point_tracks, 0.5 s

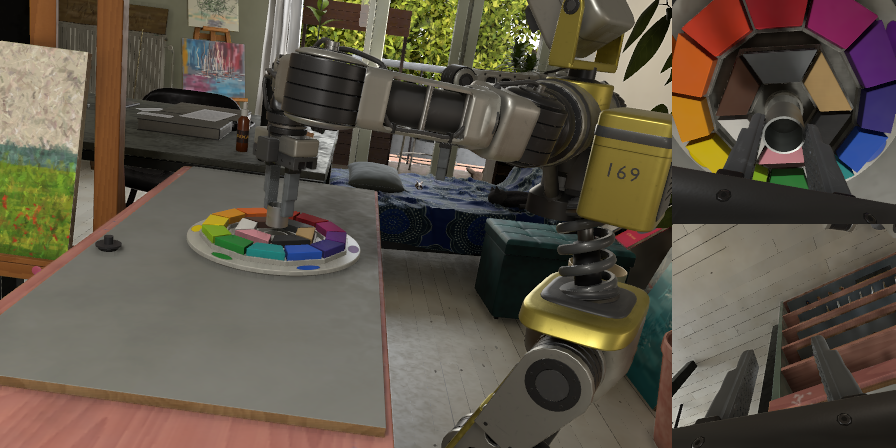R 241 -117 1485, -13 95 29, -23 25 -94, 50. L -94 -30 1067, -13 95 28, 65 30 -70, 35. Base. Camera 1266, 12 -95 -29
0: (450.1, 119.0, 1.450)
1: (442.0, 168.8, 1.518)
2: (439.5, 174.3, 1.452)
10: (285.9, 132.0, 1.033)
11: (288.0, 209.3, 1.048)
12: (268.0, 199.9, 1.087)
base: (0.000, 0.000, 0.000)

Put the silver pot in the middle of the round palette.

10: (285.3, 137.8, 1.037)
11: (287.0, 214.6, 1.052)
12: (267.8, 205.4, 1.089)
